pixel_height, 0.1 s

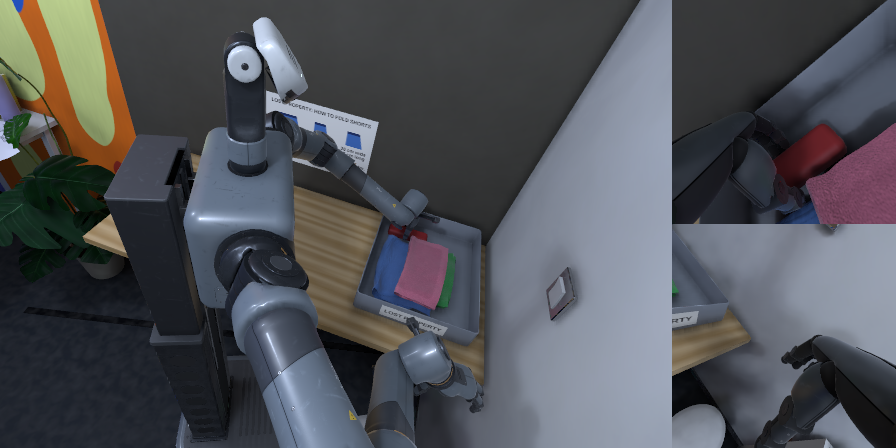R 344 772 314, 0 100 0, 100 0 3, 96, tips 17 -13 122, 29 102 125, 6 107 125, -18 107 121. L 399 917 968, -3 100 -7, -32 -8 -94, 57, tips 17 -10 124, 27 -83 125, 6 -83 125, -16 -83 121. Base. Camera 954, 9 69 72, 99 -14 0

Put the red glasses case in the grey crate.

R442390182t500500500i501504499m500500500r501500500 L407228046500500500501t500500500i500500500m500500500r499500500 B500500500
